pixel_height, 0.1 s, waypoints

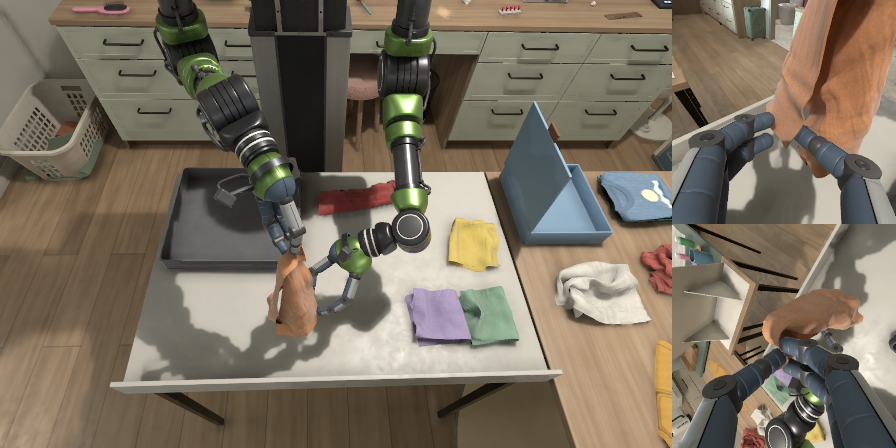R -55 536 314, 25 83 -50, -55 55 63, 0, tips 0 -7 145, 12 5 147, -12 5 146. L -12 731 295, -57 46 -68, -77 0 64, 19, tips 0 18 146, 12 -18 147, -12 -17 147. Base. Camera 868, 3 83 55, 100 -3 0

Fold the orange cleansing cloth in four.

R291244332499499501501t500516492i500487493m500488494 L317303138500500500492t500495500i500505500m500505500 B500500500
